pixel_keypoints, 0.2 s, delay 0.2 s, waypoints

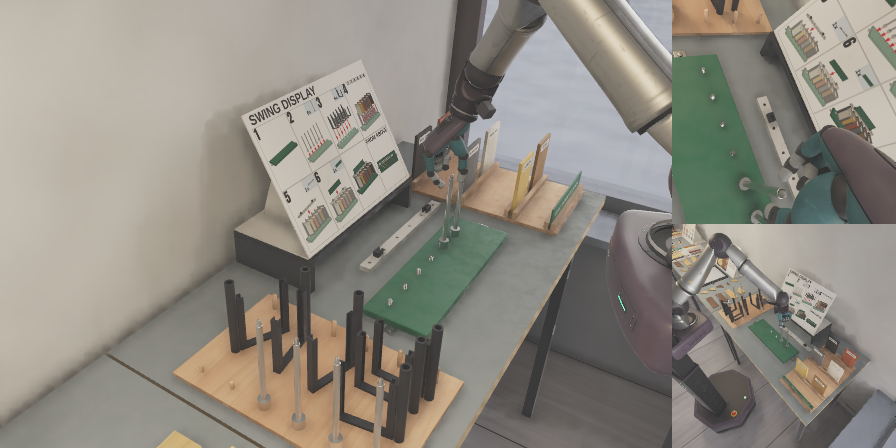R 237 -92 1286, 30 80 51, -95 26 14, 13, tips 15 27 125, 15 67 125, 6 43 74, -10 40 66, -22 39 60. Base. Camera 773, 1 -85 -53

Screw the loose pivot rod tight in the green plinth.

R606363484618426505608439493t500500500i500499500m500500500r500500500l500500500 B500500500
